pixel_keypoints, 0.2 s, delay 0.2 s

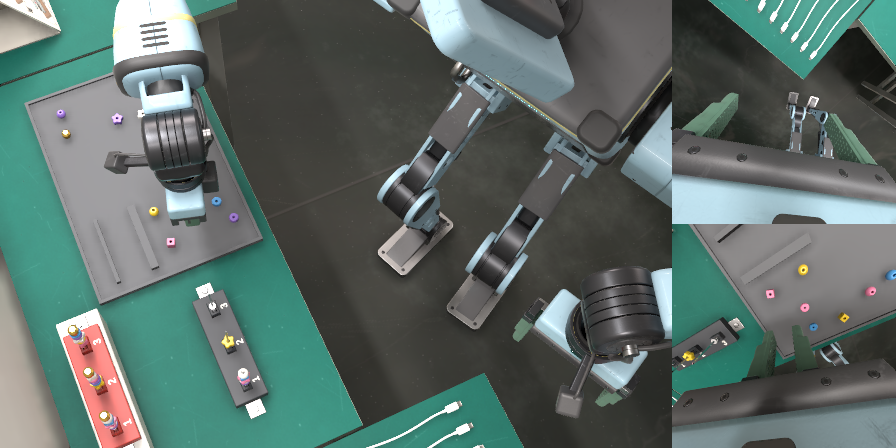R -209 -21 1309, -4 40 92, -16 -91 39, 22. L 269 165 1077, -4 39 92, -76 -61 22, 110. Base. Camera 2099, 4 -39 -92

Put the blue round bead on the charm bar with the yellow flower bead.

R332344543341422540343385539 L755664500681654500770759500 B500500500
